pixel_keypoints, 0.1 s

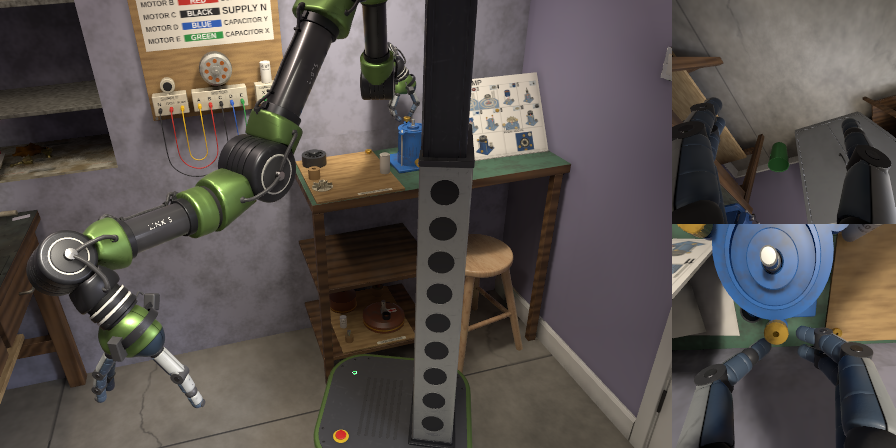R 251 -401 2019, 5 87 49, -95 19 -24, 28, tips 0 -23 145, 12 21 146, -12 22 146. L -276 250 804, 5 87 49, 98 5 -19, 126, tips 0 75 145, 12 -74 147, -12 -74 147. Base. Camera 806, -5 -87 -49

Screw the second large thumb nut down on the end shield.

R567292492574338493559341492t500500500i500500500m500500500 L295657500360759500269744500 B500500500
